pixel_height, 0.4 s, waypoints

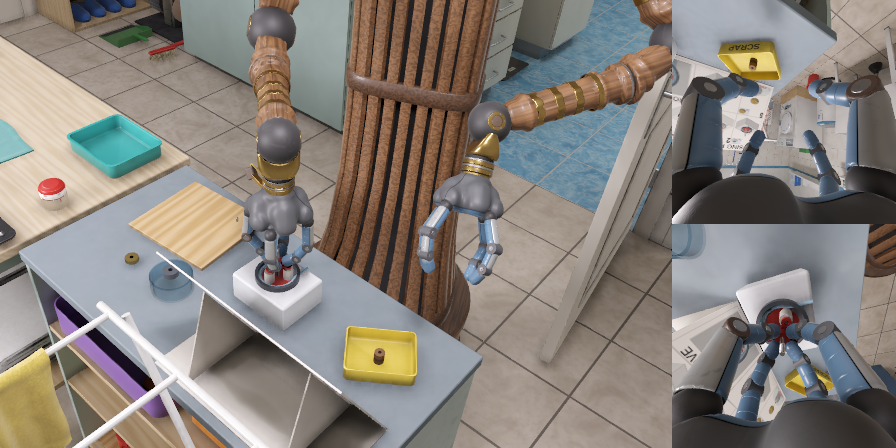R -65 945 1006, 0 100 0, 98 0 -20, 17, tips 0 -21 178, 18 0 179, -1 16 175, -18 0 179. L 265 879 926, -21 76 -61, 77 52 38, 99, tips 0 59 179, 60 0 179, 0 -60 179, -59 0 178. Camera 1069, 3 64 76, 100 -5 0

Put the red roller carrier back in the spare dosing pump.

R278257122500500500485t499507496i489496494m499496498r511498494 L450267189t500500500i500500500m500499500r500500500
